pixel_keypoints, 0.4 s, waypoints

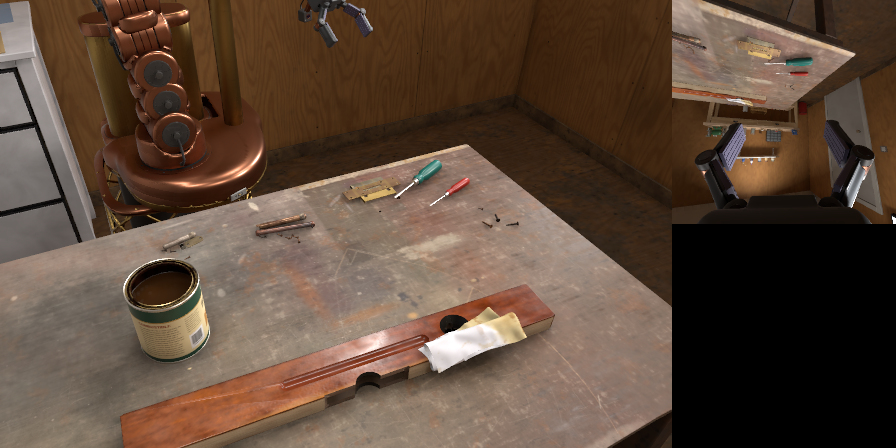R 33 -388 1158, 49 87 0, 71 -40 58, 96. Camera 697, 1 -78 -63

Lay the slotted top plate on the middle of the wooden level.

R487183478502272520527252473
